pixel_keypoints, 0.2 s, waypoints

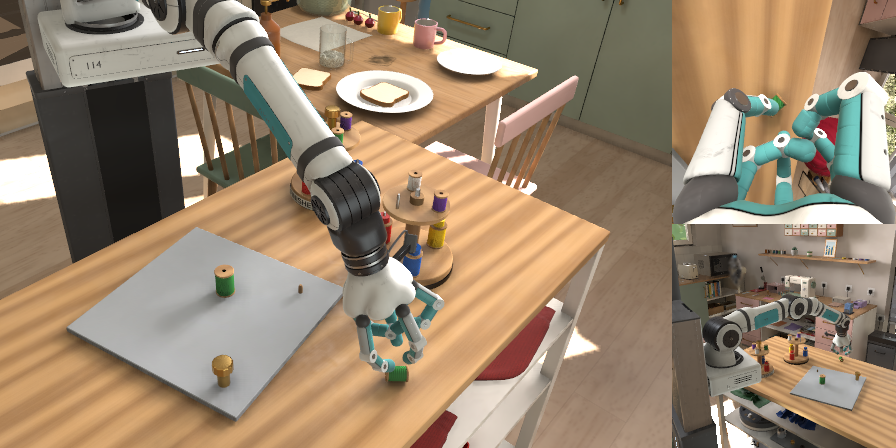R 87 178 939, 30 85 44, 0 46 -89, 33, tips 0 -24 143, 26 -8 108, 13 19 142, -16 21 145, 18 6 96. Base. Camera 754, 5 -81 -59

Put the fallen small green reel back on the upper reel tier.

R537584500559668502562706498t500500500i500500500m501502502r499501501l502501497 B500500500
